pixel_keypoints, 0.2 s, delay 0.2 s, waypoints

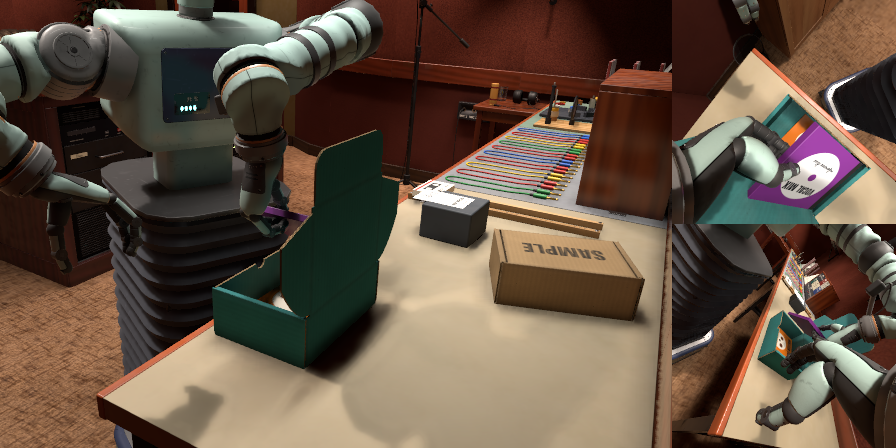R -288 38 682, 11 95 28, 76 -26 59, 62, tips 12 3 104, 18 77 105, 4 76 105. L -79 -12 791, 36 37 86, 34 -91 25, 5, tips 13 -29 104, 17 -46 105, 4 -47 105. Base. Camera 1278, 4 -93 -36

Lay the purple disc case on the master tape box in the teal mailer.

R239399501226561498297530502t500500500i500501499m500500500 L409495528453532524448551526t502482493i499512495m500504498 B500500500
